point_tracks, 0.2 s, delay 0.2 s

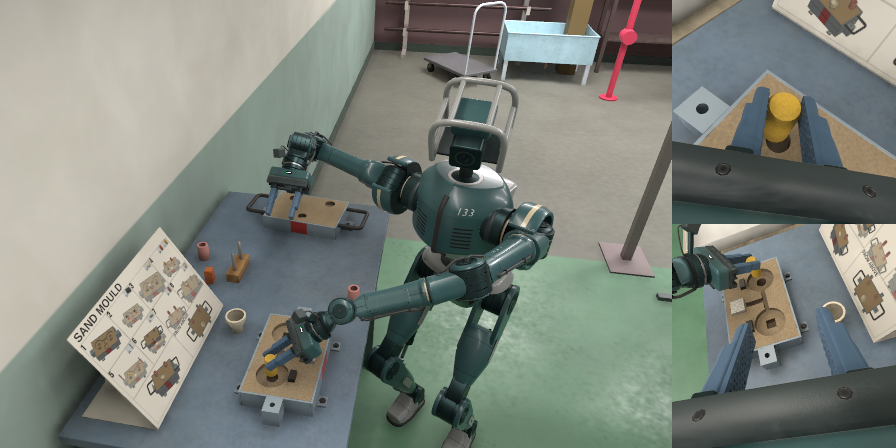R -147 -31 1388, -24 91 -34, -96 -16 24, 54. L -155 320 1237, -82 57 9, -28 -53 80, 26. Base. Camera 1067, 1 -83 -56
0: (291.3, 171.5, 1.428)
1: (292.5, 213.6, 1.379)
2: (266.4, 209.2, 1.397)
10: (310.8, 330.7, 1.227)
11: (267.4, 351.5, 1.256)
12: (271.1, 366.0, 1.219)
base: (0.000, 0.000, 0.000)

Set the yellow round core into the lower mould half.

0: (291.3, 171.5, 1.428)
1: (292.4, 213.7, 1.379)
2: (266.4, 209.3, 1.397)
10: (310.8, 330.9, 1.232)
11: (268.0, 353.2, 1.256)
12: (270.8, 364.4, 1.228)
